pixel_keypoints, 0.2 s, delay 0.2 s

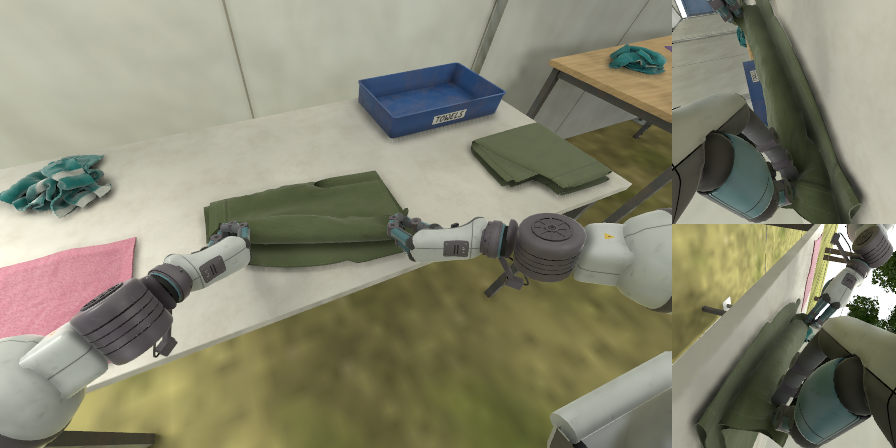R 150 -1 596, -33 -40 86, -93 29 -22, 0, tips 21 51 152, 29 68 154, 6 67 153. L -237 24 583, -33 -40 86, -93 28 -22, 0, tips 21 -53 151, 31 -70 155, 7 -62 152. Base. Head -20 52. Camera 534, 0 -62 -78

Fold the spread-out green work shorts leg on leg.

R601535500t503519492i500486494m500497498 L388558503t503481492i498517493m499501499
